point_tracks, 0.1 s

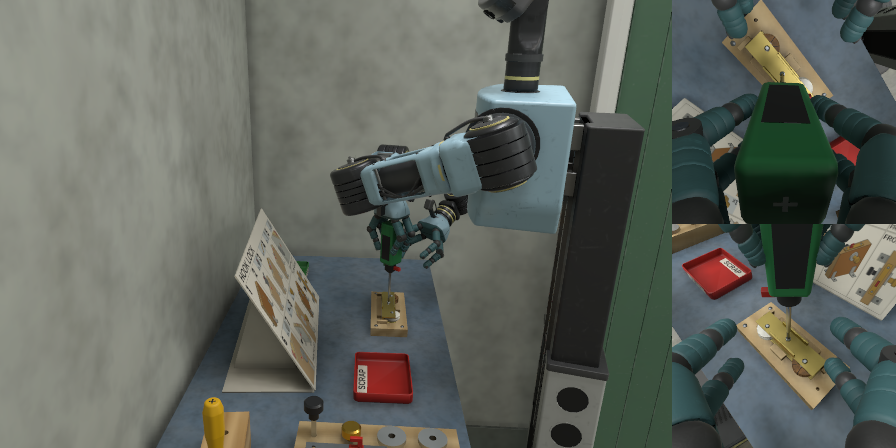R 200 79 1426, -63 67 -40, -69 -25 68, 70, tips 18 -43 131, 19 43 131, -19 42 131, -19 -43 131. L 137 54 1362, 1 94 34, 71 23 -67, 35, tips 18 26 130, 19 -26 130, -19 -24 130, -19 23 130. Base. Camera 706, 1 -94 -33
0: (437.1, 222.7, 1.474)
1: (425.2, 258.3, 1.396)
2: (398.3, 248.5, 1.457)
3: (0.018, -0.043, 0.131)
4: (0.019, 0.043, 0.131)
5: (-0.019, 0.042, 0.131)
6: (-0.019, -0.043, 0.131)
10: (390.8, 198.8, 1.321)
11: (398.4, 247.7, 1.343)
12: (381.3, 242.0, 1.380)
13: (0.018, 0.026, 0.130)
14: (0.019, -0.026, 0.130)
15: (-0.019, -0.024, 0.130)
16: (-0.019, 0.023, 0.130)
base: (0.000, 0.000, 0.000)

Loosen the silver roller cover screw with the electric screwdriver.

0: (437.0, 222.7, 1.474)
1: (425.2, 258.3, 1.396)
2: (398.2, 248.5, 1.457)
4: (0.019, 0.042, 0.131)
5: (-0.019, 0.043, 0.131)
10: (390.7, 200.1, 1.322)
11: (395.9, 248.1, 1.349)
12: (383.5, 244.0, 1.376)
13: (0.018, 0.003, 0.123)
14: (0.023, 0.012, 0.111)
15: (-0.015, 0.011, 0.113)
16: (-0.015, -0.012, 0.111)
